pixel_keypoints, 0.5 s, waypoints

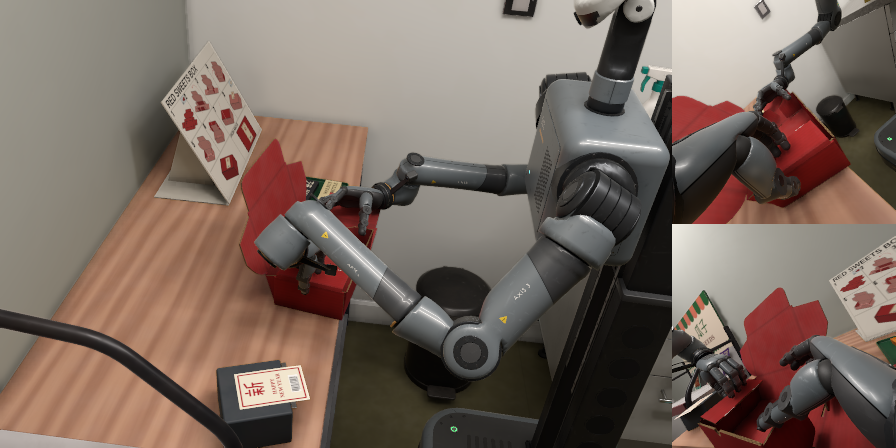R 17 -5 1507, -30 71 -64, -91 -42 -4, 78, tips 22 1 126, 28 93 127, 6 98 124, -19 120 114. L -53 106 1336, -2 72 70, -27 67 -69, 40, tips 17 -18 123, 26 -75 125, 6 -75 125, -15 -75 121. Base. Camera 931, 6 -82 -56

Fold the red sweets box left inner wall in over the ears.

R522448505527515504490491505t495500499i500500498m500498500r500498500 L472517501468595503476566500t500500500i500501500m500502500r500501500 B500500500
